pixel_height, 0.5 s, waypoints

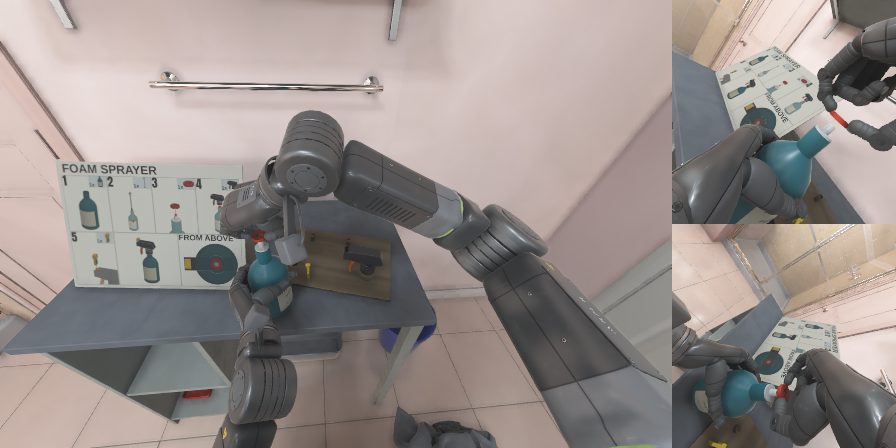R -132 279 305, -2 91 42, -100 -1 -3, 11, tips 18 29 107, 17 64 108, 6 44 68, -10 42 60, -22 41 54. L -131 383 314, 29 18 94, 95 2 -30, 71, tips 16 2 125, 21 -83 125, 5 -84 126, -12 -87 122, -27 -87 109. Base. Head -9 29. Camera 487, 2 62 78, 100 -3 0

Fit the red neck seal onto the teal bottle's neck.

R261243189499500501489t500503499i500497499m500500500r500500500l500500500 L270271099499500500485t496464500i499522497m500512498r500504500l500506501 B500500500 E500500
